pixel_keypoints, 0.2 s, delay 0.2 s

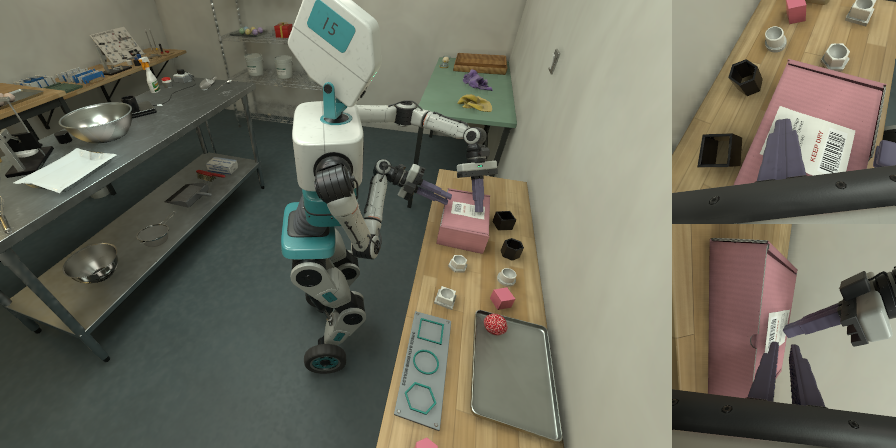R 404 -93 1210, 90 43 -7, 26 -66 -70, 16. L 518 -55 1197, 10 99 9, -99 11 -8, 0. Base. Camera 852, -3 -76 -65

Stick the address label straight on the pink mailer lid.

R579438439604472452616448425 L634423501633473502639472502 B500500500
